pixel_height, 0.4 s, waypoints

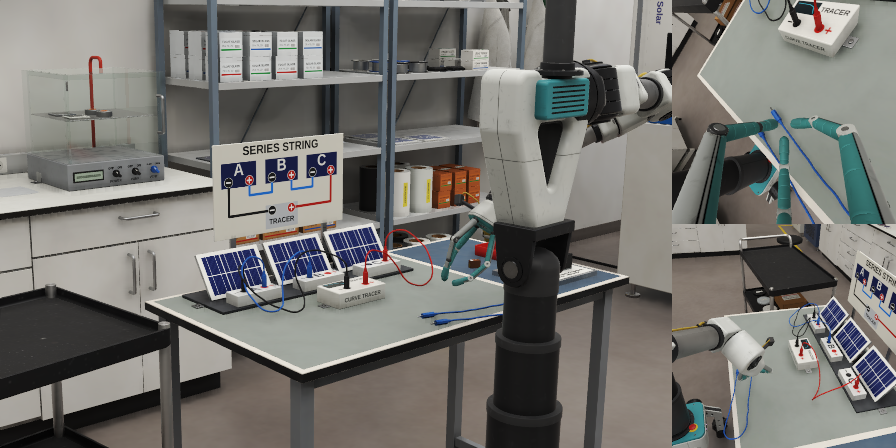R 269 603 2158, -55 78 -29, 54 60 59, 22, tips 0 -17 199, 16 9 199, -15 9 199. Base. Camera 687, 0 22 98, 100 -1 0

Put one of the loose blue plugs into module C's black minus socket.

R457281074477523502501t500499500i500500500m500500500 B500501500
